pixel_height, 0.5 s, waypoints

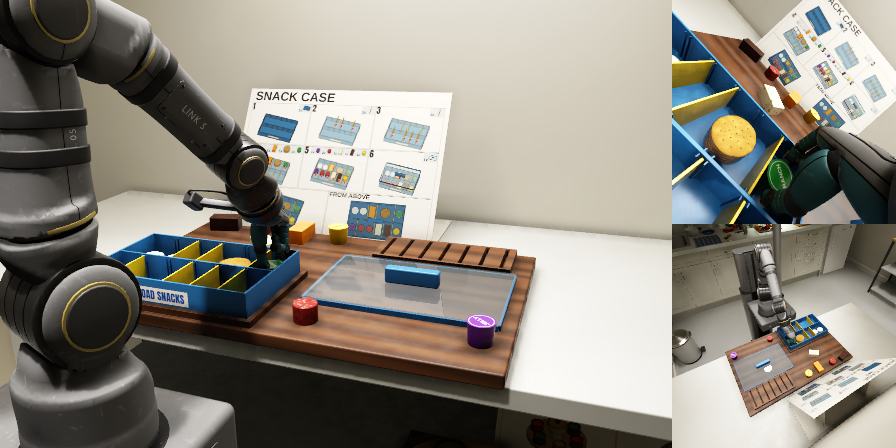R -102 356 891, 0 100 0, 37 0 93, 18, tips 12 18 104, 13 59 105, 6 38 53. Base. Camera 406, -1 31 95, 100 2 0

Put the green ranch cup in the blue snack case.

R272267049500500500505t500496500i500504500m500500500 B500500500
